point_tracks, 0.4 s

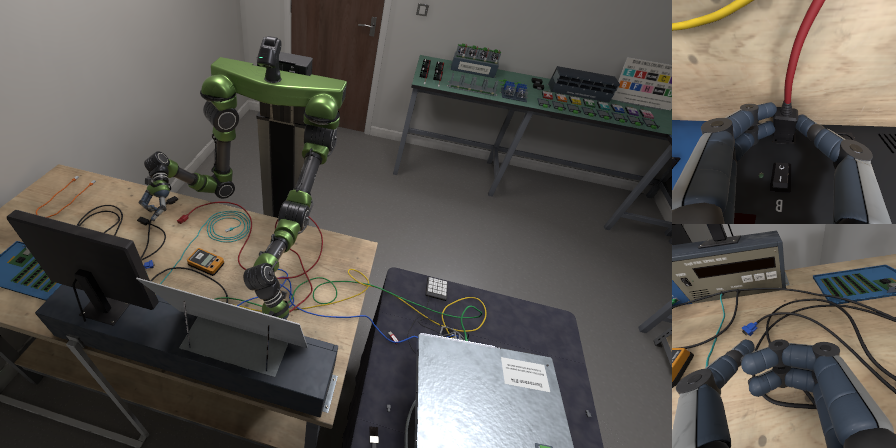R -760 -39 1546, -34 89 -32, -94 -29 18, 3, tips 0 -42 145, 12 -21 103, -12 -22 103. L -218 368 1321, -20 80 56, 92 34 -16, 19, tips 0 20 144, 12 -17 146, -12 -16 146. Base. Camera 2107, 8 -70 -70
0: (158.4, 187.4, 1.585)
1: (146.4, 214.1, 1.544)
2: (141.4, 212.4, 1.548)
3: (0.000, -0.042, 0.145)
4: (0.012, -0.021, 0.103)
5: (-0.012, -0.022, 0.103)
10: (275.0, 307.2, 1.254)
11: (276.2, 333.6, 1.318)
12: (265.8, 329.1, 1.324)
13: (0.000, 0.020, 0.144)
14: (0.012, -0.017, 0.146)
15: (-0.012, -0.016, 0.146)
base: (0.000, 0.000, 0.000)

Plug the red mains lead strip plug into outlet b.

0: (158.5, 187.4, 1.585)
1: (146.4, 214.1, 1.544)
2: (141.4, 212.4, 1.548)
4: (0.012, -0.022, 0.103)
5: (-0.012, -0.022, 0.102)
10: (276.0, 306.2, 1.254)
11: (274.9, 332.8, 1.316)
12: (268.4, 330.2, 1.319)
13: (0.000, -0.009, 0.131)
14: (0.012, 0.011, 0.133)
15: (-0.012, 0.009, 0.133)
